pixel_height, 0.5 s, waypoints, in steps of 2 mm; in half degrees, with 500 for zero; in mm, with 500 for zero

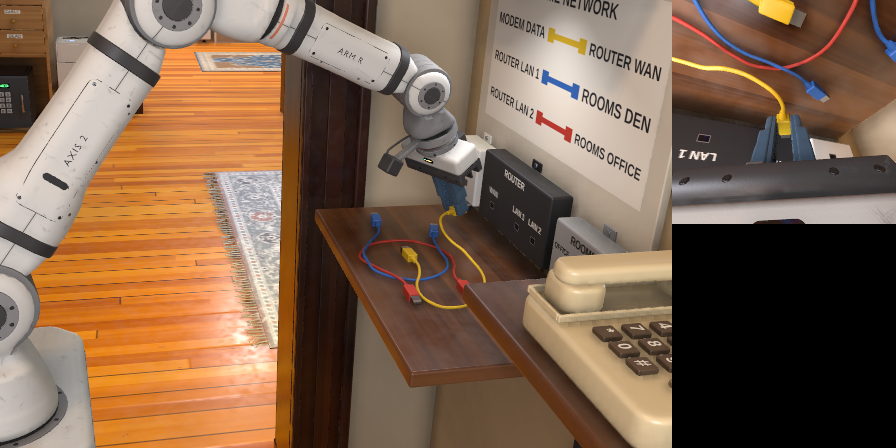R 206 440 1179, 35 89 30, -66 0 75, 14. Camera 1370, 2 38 93, 100 -5 0

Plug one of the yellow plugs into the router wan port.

R455199467500541500486
